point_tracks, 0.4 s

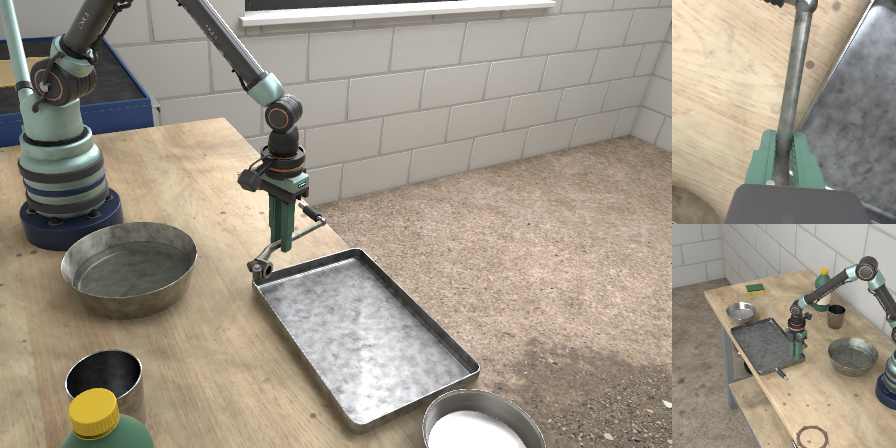R -94 30 967, -7 84 54, 78 38 -50, 13. Camera 619, 7 -84 -54
0: (281.5, 178.9, 0.902)
1: (273.1, 236.9, 0.975)
2: (287.1, 244.5, 0.959)

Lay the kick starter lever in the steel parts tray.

0: (315.5, 208.7, 0.834)
1: (307.3, 271.2, 0.902)
2: (318.2, 275.3, 0.894)
